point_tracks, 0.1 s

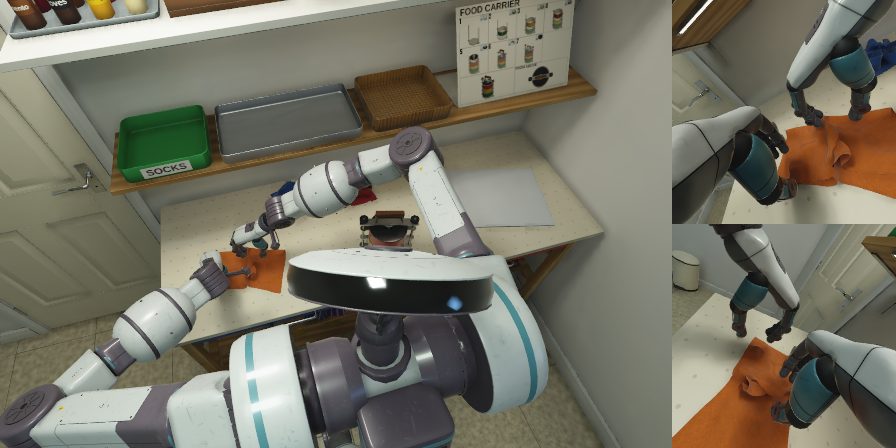R -292 101 1350, -2 58 81, -100 -8 3, 45, tips 21 25 153, 30 90 154, 6 91 155. L -384 175 1298, -2 52 85, 48 75 -45, 45, tips 21 -25 153, 30 -90 155, 6 -91 154. Base. Camera 2036, -2 -58 -81
0: (245.4, 232.8, 1.253)
1: (260.3, 252.8, 1.349)
2: (242.0, 251.3, 1.352)
3: (0.021, 0.025, 0.153)
4: (0.030, 0.090, 0.154)
5: (0.006, 0.091, 0.155)
10: (211.5, 259.4, 1.196)
11: (223.8, 283.2, 1.283)
12: (217.0, 267.5, 1.312)
13: (0.021, -0.025, 0.153)
14: (0.030, -0.090, 0.155)
15: (0.006, -0.091, 0.154)
base: (0.000, 0.000, 0.000)

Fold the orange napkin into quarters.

0: (248.4, 235.0, 1.247)
1: (262.8, 256.0, 1.342)
2: (245.1, 252.1, 1.349)
3: (0.022, 0.025, 0.153)
10: (208.3, 259.3, 1.196)
11: (220.3, 283.5, 1.283)
12: (216.0, 266.8, 1.314)
